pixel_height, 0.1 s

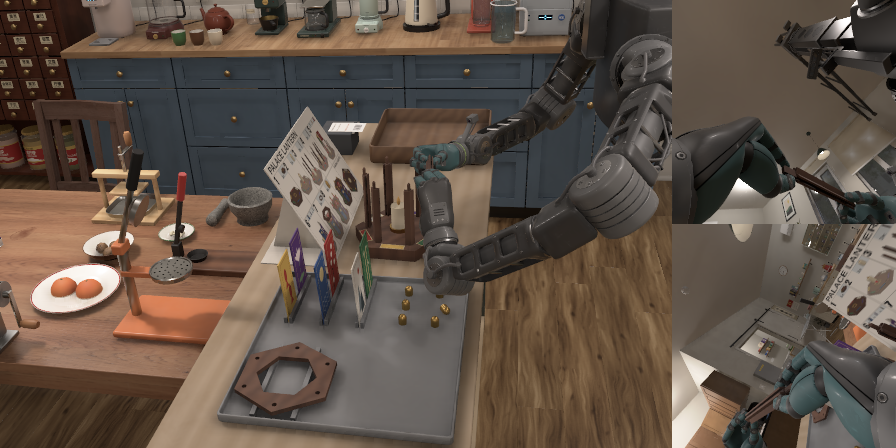R 155 687 1506, -11 -21 -97, -99 1 11, 4, tips 16 37 125, 23 56 125, 7 55 126, -10 41 57. L 137 655 1352, -16 0 99, -1 100 0, 3, tips 15 -33 124, 16 -58 126, 7 -44 65, -10 -43 57. Base. Camera 988, -4 48 88, 100 7 0

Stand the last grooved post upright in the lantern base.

R428161301500500500496t501518494i499493497m499490495r500500500 L428178333500500500507t500506500i500495499m500500500r500500499 B500500500
